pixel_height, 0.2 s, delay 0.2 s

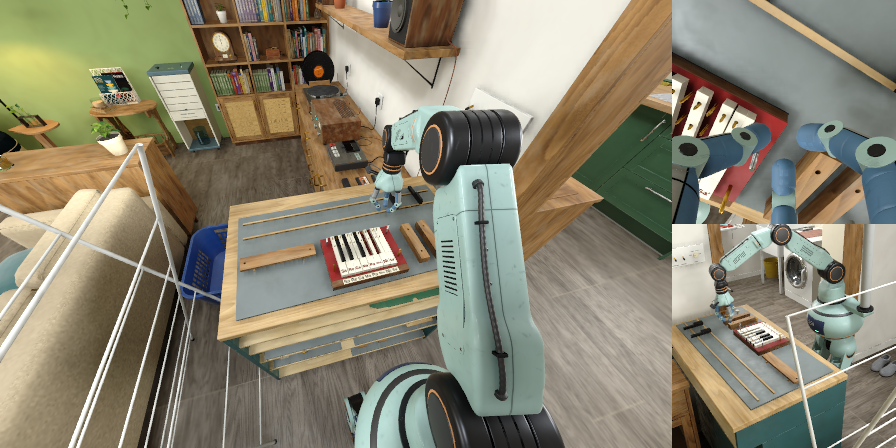R 176 571 584, 0 100 -9, 97 2 25, 22, tips 0 -19 147, 16 10 146, -16 9 147. Base. Head -14 49. Camera 687, 0 75 66, 100 0 0

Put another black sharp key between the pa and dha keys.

R394191114510498500499t500500500i500500500m501500500 B500500500
